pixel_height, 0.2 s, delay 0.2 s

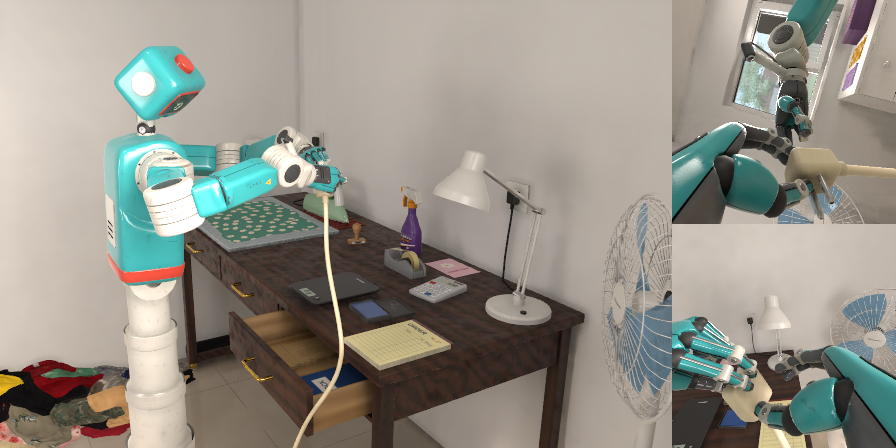R -22 270 1218, -3 52 86, 99 -7 8, 29, tips 10 15 83, 15 54 83, 4 54 82, -7 26 42, -14 26 38. L -28 270 1255, 51 69 -51, -8 63 77, 19, tips 10 -14 82, 16 -42 83, 4 -43 83, -6 -28 37, -14 -27 33. Camera 832, 0 28 96, 100 0 0

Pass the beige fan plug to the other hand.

R323187546500503503523t500484499i500508499m500508501r500500501l500500501 L321178562500500500485t504473490i498511496m499513494r500500500l500500500
